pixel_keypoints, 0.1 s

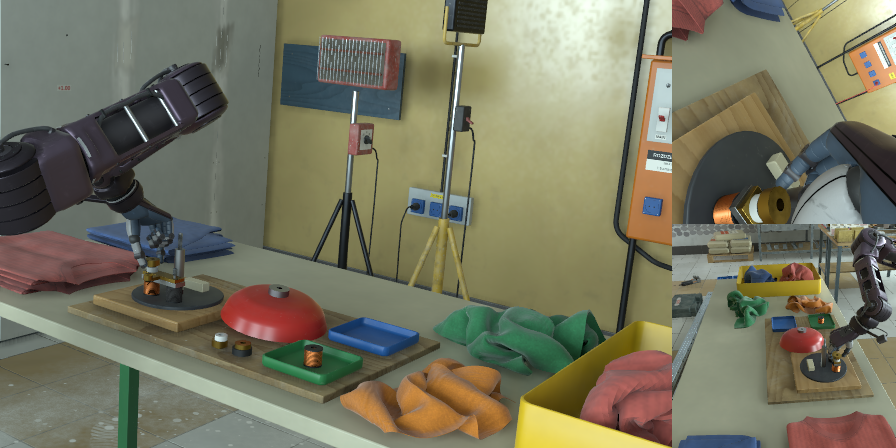R -325 62 1582, 15 99 8, 49 -14 86, 19, tips 13 17 105, 13 61 106, 6 37 62, -9 34 55, -18 33 50. Base. Camera 505, 7 -98 -20

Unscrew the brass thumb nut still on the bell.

R312450507305552504329549498t500500500i500500500m500500500r500500500l500500500 B500500500
